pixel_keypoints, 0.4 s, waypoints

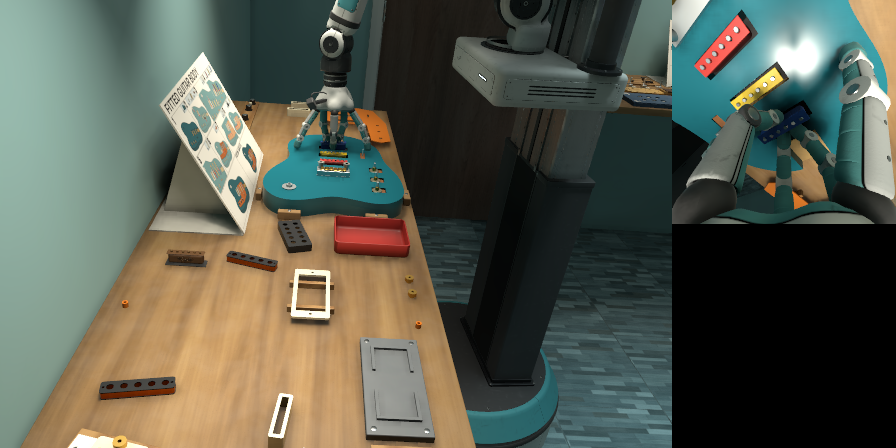R -8 -215 1495, -4 91 41, -1 -41 91, 12, tips 0 -15 146, 92 -30 144, 8 11 146, -8 11 145, -89 -29 145. Base. Camera 600, 7 -87 -49

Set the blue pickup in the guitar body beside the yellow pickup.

R498309500496381497496374502t500498500i500500500m501502500r499501500l500500500 B500500500
